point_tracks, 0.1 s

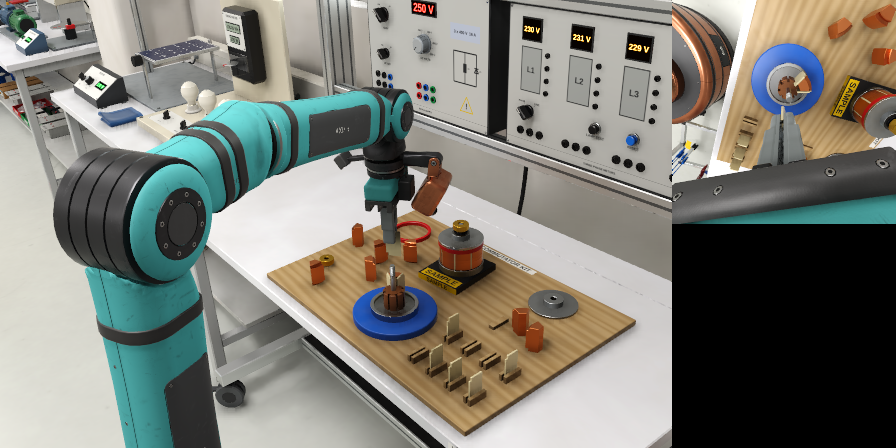R 96 19 1227, 9 88 47, 33 -47 82, 2. Camera 796, -9 -88 -47
0: (385.2, 171.8, 1.171)
1: (387.5, 237.0, 1.218)
2: (390.9, 230.9, 1.237)

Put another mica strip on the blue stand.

0: (369.3, 167.6, 1.196)
1: (370.6, 231.3, 1.245)
2: (376.0, 226.3, 1.260)
